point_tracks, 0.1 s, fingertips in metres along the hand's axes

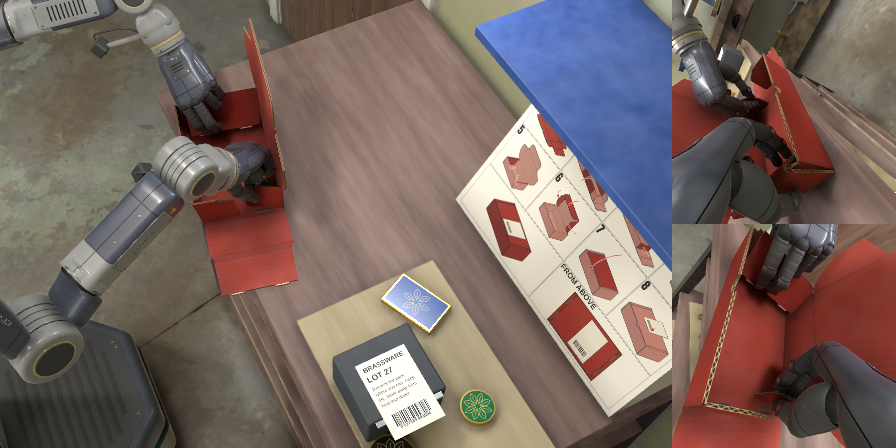R -133 -50 1310, 30 57 76, 18 -82 54, 0, tips 15 42 122, 23 53 124, 4 55 123, -10 43 56, -22 42 51. L -224 -191 1404, 34 41 85, -33 -79 51, 36, tips 15 -24 124, 23 -76 125, 6 -74 125, -10 -41 63, -22 -40 57. Base. Camera 1878, 0 -54 -84
0: (223.1, 144.9, 1.219)
1: (251.8, 197.4, 1.305)
2: (254.7, 187.5, 1.316)
3 thumb: (0.015, 0.042, 0.122)
4 index: (0.023, 0.053, 0.124)
5 middle: (0.004, 0.055, 0.123)
6 ring: (-0.010, 0.043, 0.056)
7 little: (-0.022, 0.042, 0.051)
10: (171.3, 74.9, 1.303)
11: (202.7, 102.1, 1.419)
12: (210.7, 125.3, 1.390)
13 thumb: (0.015, -0.024, 0.124)
14 index: (0.023, -0.076, 0.125)
15 middle: (0.006, -0.074, 0.125)
16 ring: (-0.010, -0.041, 0.063)
17 little: (-0.022, -0.040, 0.057)
base: (0.000, 0.000, 0.000)

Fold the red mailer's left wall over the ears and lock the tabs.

0: (224.2, 146.7, 1.220)
1: (252.4, 199.5, 1.306)
2: (255.4, 189.5, 1.317)
3 thumb: (0.020, 0.068, 0.109)
4 index: (0.020, 0.041, 0.118)
5 middle: (0.005, 0.041, 0.116)
10: (184.7, 62.0, 1.306)
11: (204.3, 101.3, 1.419)
12: (211.7, 124.0, 1.383)
13 thumb: (0.015, -0.022, 0.125)
14 index: (0.023, -0.077, 0.125)
15 middle: (0.006, -0.075, 0.125)
16 ring: (-0.010, -0.041, 0.064)
17 little: (-0.021, -0.040, 0.057)
